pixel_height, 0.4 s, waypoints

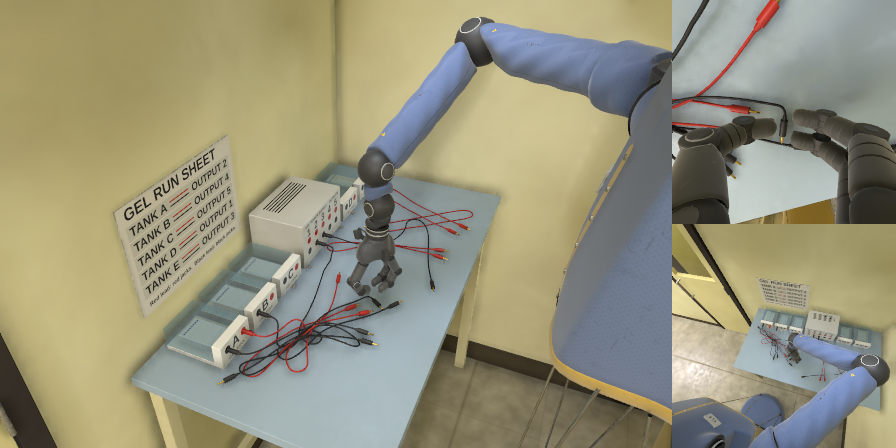R 79 978 1143, -5 100 -3, 83 6 55, 17, tips 0 -20 159, 15 19 160, -15 19 160. Base. Camera 1016, -1 55 83, 100 2 0

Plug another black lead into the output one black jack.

R372299004500501500501t500500500i500500500m500500500 B500500500
